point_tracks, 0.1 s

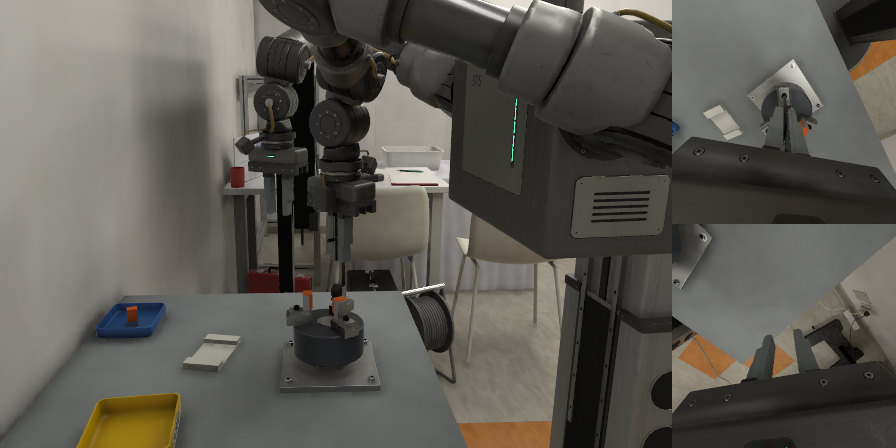R -113 -32 1157, 0 97 25, -89 -11 44, 26. L 8 47 932, 1 97 25, 68 18 -71, 4. Base. Camera 457, 0 -97 -25
0: (276.6, 146.9, 1.128)
1: (288.1, 208.3, 1.147)
2: (268.5, 206.0, 1.168)
10: (339.6, 178.6, 0.902)
11: (345.3, 254.0, 0.924)
12: (335.0, 250.7, 0.941)
base: (0.000, 0.000, 0.000)

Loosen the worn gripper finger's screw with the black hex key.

0: (276.7, 146.8, 1.128)
1: (288.2, 208.2, 1.147)
2: (268.6, 205.9, 1.168)
10: (338.7, 178.5, 0.905)
11: (340.3, 253.9, 0.925)
12: (338.3, 250.3, 0.944)
